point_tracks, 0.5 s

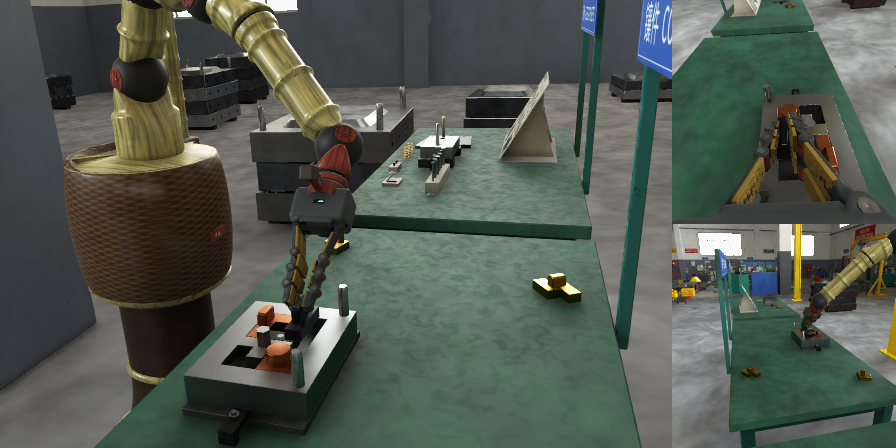R -50 106 868, -20 85 -49, -95 -5 31, 13. Camera 501, -5 -94 -33
0: (318.2, 225.6, 0.926)
1: (311.2, 296.6, 0.863)
2: (289.9, 294.7, 0.873)

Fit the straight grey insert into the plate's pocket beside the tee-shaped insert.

0: (318.8, 233.1, 0.931)
1: (307.7, 304.0, 0.869)
2: (294.8, 302.7, 0.875)
